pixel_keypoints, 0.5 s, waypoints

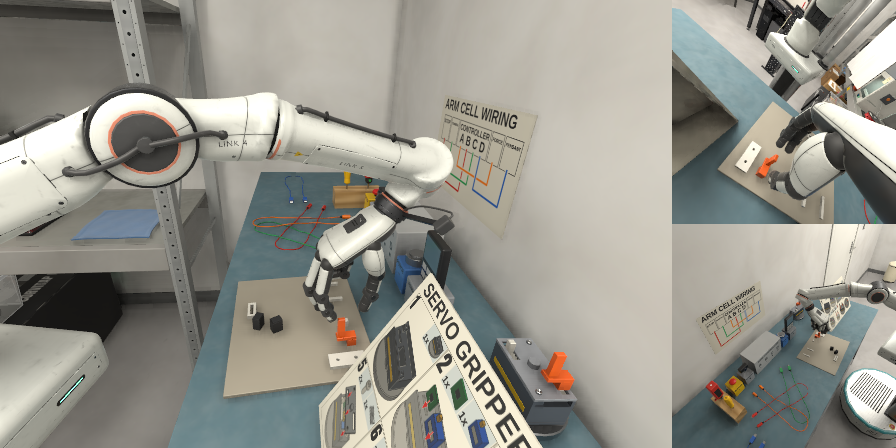R 21 156 633, -2 90 43, -97 9 -22, 45, tips 22 33 177, 34 99 178, 9 100 178, -14 57 93, -31 55 84. Base. Camera 518, 4 -90 -44

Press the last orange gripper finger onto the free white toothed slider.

R512540498526617496493624502t500500500m500500500r500500500l500500500 B500500500
